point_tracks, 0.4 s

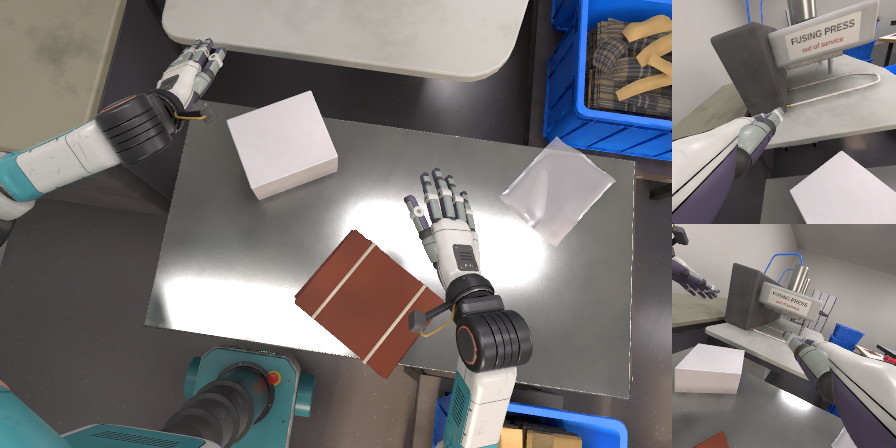R 128 18 747, -36 -12 93, 12 -99 -9, 26, tips 56 104 74, 27 140 92, 4 150 97, -17 141 92, -40 120 81. L -197 -209 788, 35 9 93, 19 97 -17, 26, tips 56 -104 74, 27 -140 92, 4 -150 97, -18 -142 93, -40 -120 81. Camera 1009, 1 -19 -98
0: (459.0, 246.9, 0.636)
1: (412.2, 248.3, 0.749)
2: (416.0, 220.0, 0.745)
3: (0.056, 0.104, 0.074)
4: (0.027, 0.140, 0.092)
5: (0.004, 0.150, 0.097)
6: (-0.017, 0.141, 0.092)
7: (-0.040, 0.120, 0.081)
10: (170.8, 72.2, 0.676)
11: (221.0, 112.7, 0.784)
12: (217.0, 87.7, 0.792)
13: (0.056, -0.104, 0.074)
14: (0.027, -0.140, 0.092)
15: (0.004, -0.150, 0.097)
16: (-0.018, -0.142, 0.093)
17: (-0.040, -0.120, 0.081)

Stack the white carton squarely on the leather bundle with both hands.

0: (439.1, 245.2, 0.691)
1: (382.8, 247.5, 0.788)
2: (385.1, 220.4, 0.783)
3: (0.056, 0.104, 0.075)
4: (0.027, 0.139, 0.093)
10: (176.5, 102.2, 0.700)
11: (237.4, 127.7, 0.797)
12: (228.9, 104.7, 0.807)
13: (0.055, -0.104, 0.074)
14: (0.027, -0.139, 0.093)
15: (0.004, -0.149, 0.097)
16: (-0.018, -0.141, 0.092)
